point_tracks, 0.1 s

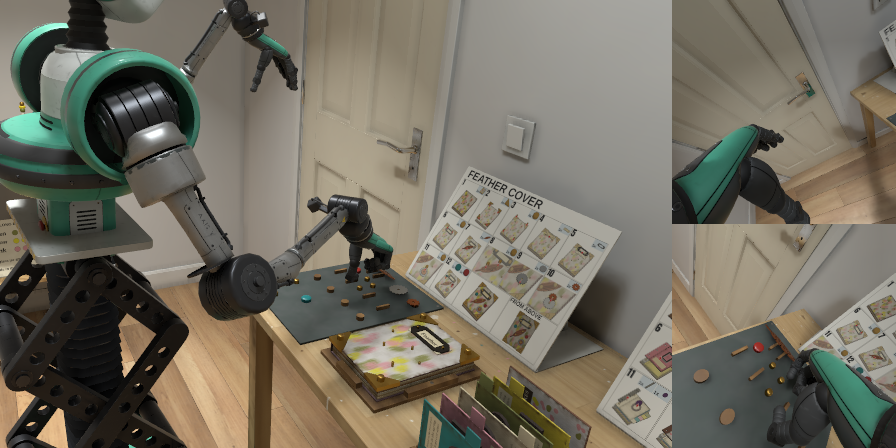R 61 120 1349, -9 92 38, 63 -24 74, 25, tips 17 19 106, 16 75 108, 6 43 74, -10 41 66, -21 39 59. L -158 -353 1551, -7 92 38, -81 17 -56, 96, tips 15 12 123, 21 -106 124, 4 -106 125, -13 -107 122, -28 -104 102. Base. Camera 651, 7 -92 -38
0: (367.9, 227.1, 1.304)
1: (356.0, 279.6, 1.332)
2: (368.1, 273.4, 1.366)
3: (0.017, 0.019, 0.106)
4: (0.016, 0.075, 0.108)
5: (0.006, 0.043, 0.074)
6: (-0.010, 0.041, 0.066)
7: (-0.021, 0.039, 0.059)
10: (274.8, 37.0, 1.506)
11: (253.4, 86.5, 1.519)
12: (292.7, 84.7, 1.583)
13: (0.015, 0.012, 0.123)
14: (0.021, -0.106, 0.124)
15: (0.004, -0.106, 0.125)
16: (-0.013, -0.107, 0.122)
17: (-0.028, -0.104, 0.102)
base: (0.000, 0.000, 0.000)

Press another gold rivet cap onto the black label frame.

0: (365.2, 232.6, 1.317)
1: (353.9, 284.7, 1.345)
2: (365.8, 278.2, 1.379)
5: (0.006, 0.043, 0.075)
6: (-0.010, 0.041, 0.065)
10: (274.9, 37.0, 1.506)
11: (253.4, 86.5, 1.518)
12: (292.7, 84.7, 1.583)
